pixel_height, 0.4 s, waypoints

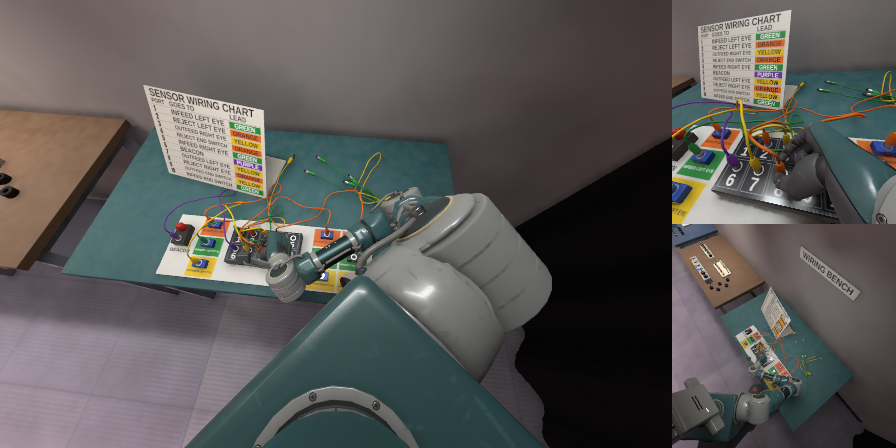R -229 652 235, -66 75 12, 21 3 98, 7, tips 12 31 124, 16 62 125, 7 45 63, -10 43 56, -22 42 51. Base. Head -44 64. Camera 720, 0 90 44, 100 0 0

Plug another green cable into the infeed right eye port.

R261247081502499499505t502496500i499503500m500499510r500497506l501498508 E500500
